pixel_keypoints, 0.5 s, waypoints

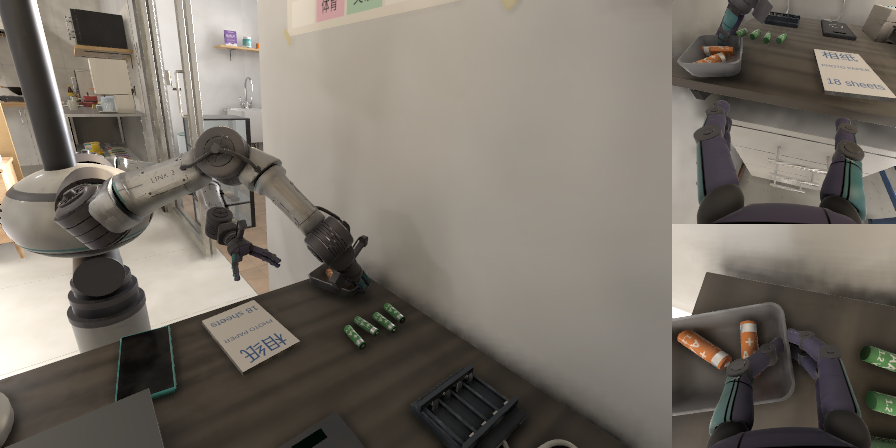R 46 124 677, 34 57 75, 80 25 -55, 0, tips 0 -4 95, 8 6 97, -8 5 96. L -168 96 715, 66 57 -50, -71 23 -67, 83, tips 0 50 96, 8 -49 97, -8 -49 97. Camera 381, 4 -93 -37

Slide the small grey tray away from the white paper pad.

R510545514524584514535590510t500512494i500488494m500491495 L394516500t500500500i500501500m500500500
